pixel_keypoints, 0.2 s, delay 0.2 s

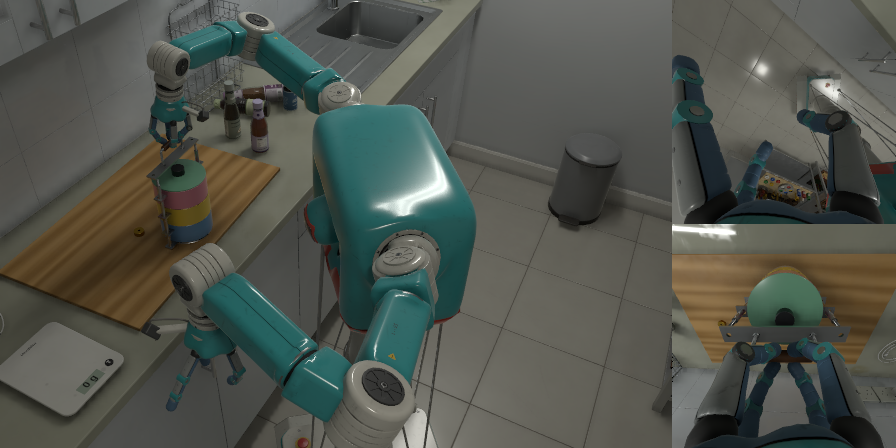R -389 -199 1552, -15 70 70, -93 15 -35, 15, tips 0 -14 122, 14 0 122, 0 15 122, -15 0 123. L -188 231 1050, -2 75 66, -80 -41 45, 43, tips 0 28 123, 96 0 109, 0 -28 123, -96 0 108. Base. Camera 1167, 2 -75 -66

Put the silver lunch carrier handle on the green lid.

R337318503343380502335381505t500516491i479500487m500479487r523500486 L374640500367698501397730499t500500500i500500501m500500500r500500500 B500500500
